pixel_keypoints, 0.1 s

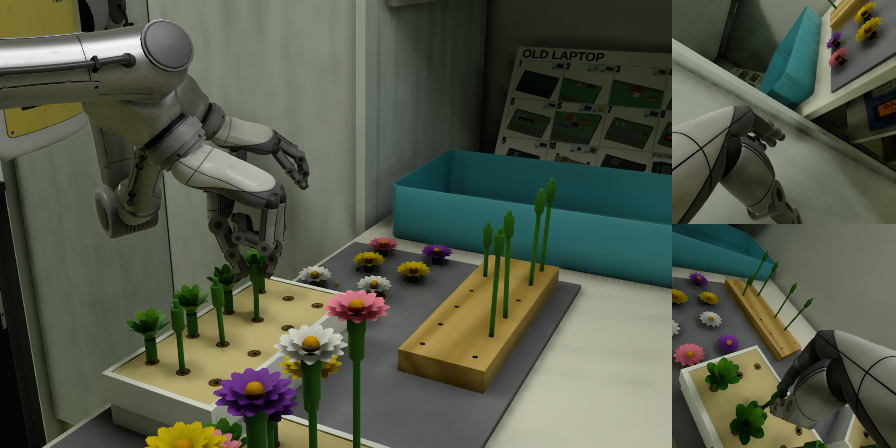R -92 46 834, 5 94 35, 100 -4 -4, 2, tips 16 38 134, 17 65 136, 7 48 72, -11 45 63. L -119 -64 1326, 19 75 63, -97 22 3, 104, tips 9 10 133, 25 -112 135, 6 -113 135, -11 -113 131. Base. Camera 459, -1 -94 -34

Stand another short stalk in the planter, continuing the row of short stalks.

R407405500405561500429560500t500499500i500500500m500500501r500500500 L414361500 B500500500
